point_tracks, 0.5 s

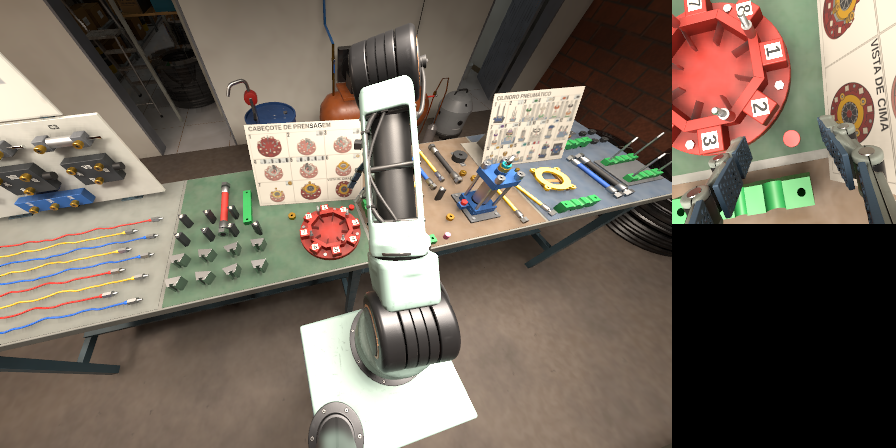R 73 -121 825, -41 63 66, -29 -78 56, 68. Base. Camera 705, 0 -58 -82
0: (371.7, 164.0, 0.746)
1: (358.9, 198.6, 0.801)
2: (350.8, 182.1, 0.849)
base: (0.000, 0.000, 0.000)

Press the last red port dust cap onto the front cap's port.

0: (369.4, 165.3, 0.746)
1: (356.1, 199.4, 0.803)
2: (349.4, 182.6, 0.852)
